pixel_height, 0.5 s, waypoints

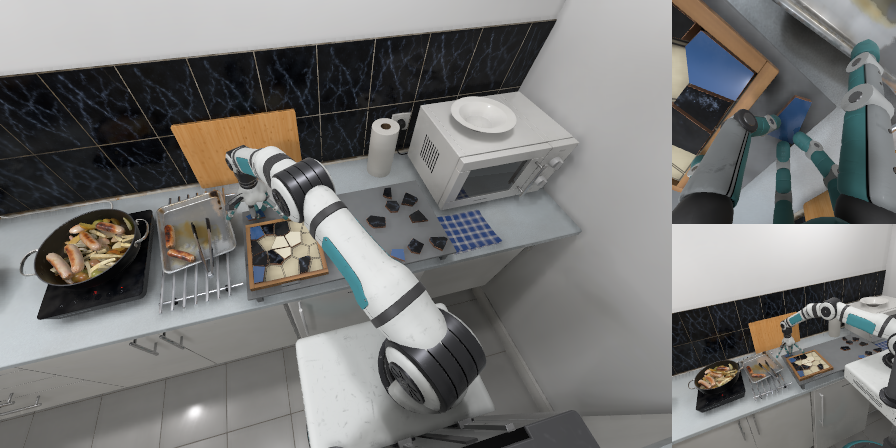R -288 815 647, -1 100 0, -1 0 100, 24, tips 0 -20 147, 103 -34 137, 12 16 147, -13 16 147, -105 -34 136. Base. Camera 898, 0 81 59, 100 0 0

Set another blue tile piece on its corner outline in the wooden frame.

R258206112500501499485t500506497i497501502m497495497r504496497l510503506 B500500500
